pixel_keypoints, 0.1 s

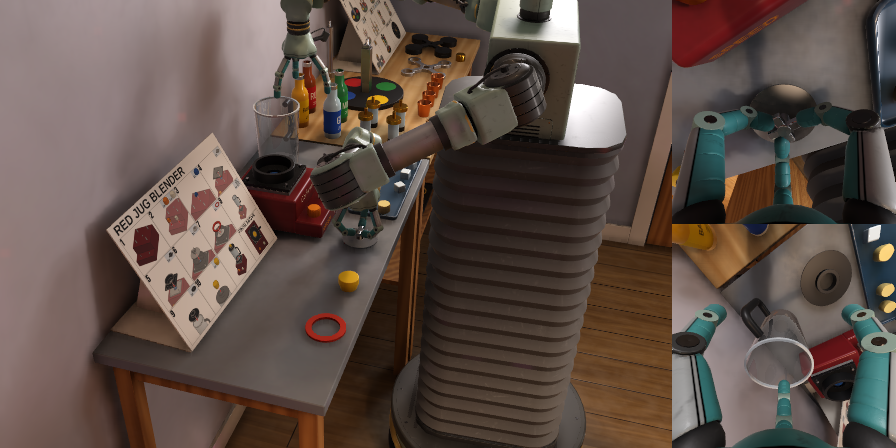R -96 -373 2082, 0 83 56, 20 55 -81, 138, tips 0 -77 147, 67 39 147, -67 39 147. L 57 23 1874, 0 83 56, 23 -54 81, 25, tips 0 24 132, 15 -11 131, -15 -11 130. Base. Camera 1084, 0 -83 -56

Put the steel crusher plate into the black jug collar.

R462228500459274502468311498t500500500i500500500m500500500 L523450500523507497522518503t500491495i496507497m503507498 B500500500
